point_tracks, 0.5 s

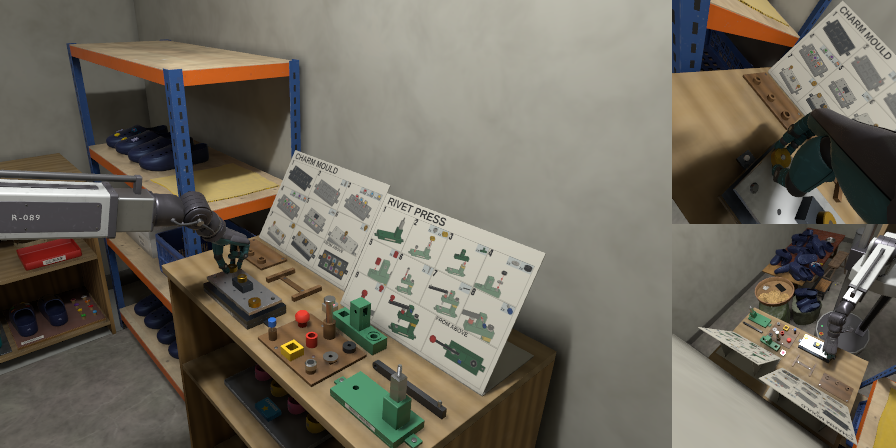R -278 111 1338, -1 91 41, 55 -33 77, 20, tips 13 32 121, 25 65 123, 6 68 123, -8 29 71, -16 30 61. Base. Camera 704, 1 -91 -40
0: (226.0, 223.7, 1.290)
1: (224.0, 268.4, 1.323)
2: (234.6, 262.4, 1.354)
3: (0.013, 0.032, 0.121)
4: (0.025, 0.065, 0.123)
5: (0.006, 0.068, 0.123)
6: (-0.008, 0.029, 0.071)
7: (-0.016, 0.030, 0.061)
base: (0.000, 0.000, 0.000)

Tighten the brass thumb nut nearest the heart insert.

0: (226.5, 223.2, 1.290)
1: (225.2, 266.0, 1.333)
2: (234.5, 264.1, 1.343)
3: (0.021, 0.064, 0.105)
4: (0.021, 0.049, 0.118)
5: (0.005, 0.048, 0.115)
6: (-0.008, 0.028, 0.065)
7: (-0.016, 0.030, 0.058)
